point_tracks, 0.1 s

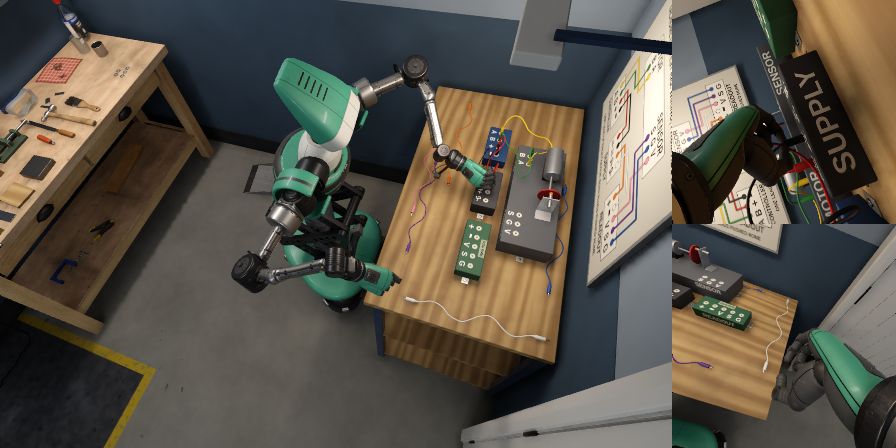R 141 153 1187, 23 17 96, 90 33 -27, 10, tips 18 29 107, 17 65 108, 6 44 74, -10 40 66, -22 39 59. L 585 -166 1479, 95 -2 31, -19 -83 52, 0, tips 17 -36 106, 19 -53 108, 7 -45 62, -10 -43 56, -22 -42 51. Base. Camera 1347, -11 -49 -86
0: (377.8, 272.7, 1.072)
1: (378.2, 272.9, 1.191)
2: (387.6, 276.6, 1.183)
3: (0.018, 0.029, 0.107)
4: (0.017, 0.065, 0.108)
5: (0.006, 0.044, 0.074)
6: (-0.010, 0.040, 0.066)
7: (-0.022, 0.039, 0.059)
10: (466.1, 177.5, 1.442)
11: (492.7, 175.9, 1.484)
12: (494.8, 180.1, 1.474)
13: (0.017, -0.036, 0.106)
14: (0.019, -0.053, 0.108)
15: (0.007, -0.045, 0.062)
16: (-0.010, -0.043, 0.056)
17: (-0.022, -0.042, 0.051)
base: (0.000, 0.000, 0.000)

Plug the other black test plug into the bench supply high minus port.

0: (378.1, 272.8, 1.072)
1: (378.4, 273.0, 1.192)
2: (387.8, 276.8, 1.184)
4: (0.017, 0.064, 0.108)
7: (-0.021, 0.039, 0.059)
10: (465.7, 179.0, 1.450)
11: (492.1, 177.4, 1.492)
12: (494.3, 181.7, 1.482)
13: (0.019, -0.048, 0.100)
14: (0.021, -0.042, 0.102)
17: (-0.021, -0.042, 0.052)
